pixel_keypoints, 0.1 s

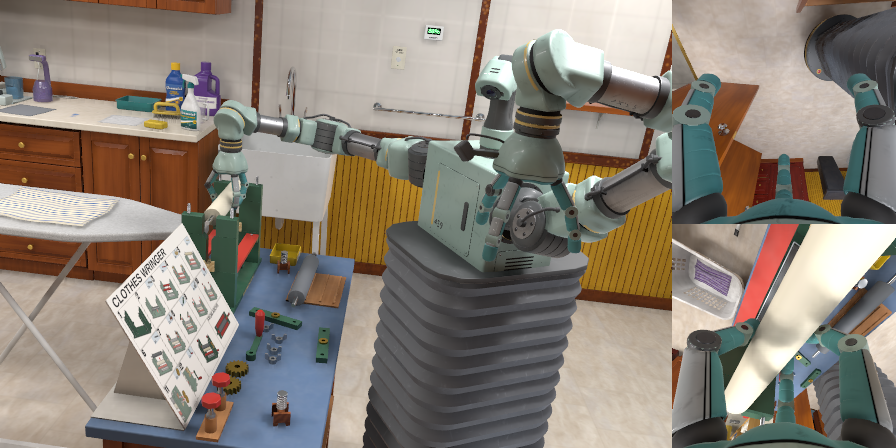R -296 -60 1786, -8 93 35, 99 11 -6, 46, tips 0 -37 147, 21 18 144, -22 18 144. L 255 18 911, -8 93 35, -37 -35 86, 142, tips 0 82 147, 71 -41 147, -71 -41 147. Base. Camera 840, 9 -93 -35

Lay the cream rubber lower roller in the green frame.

R394425508385485509402487509t500521493i488488494m512488493 L693395500 B500500500
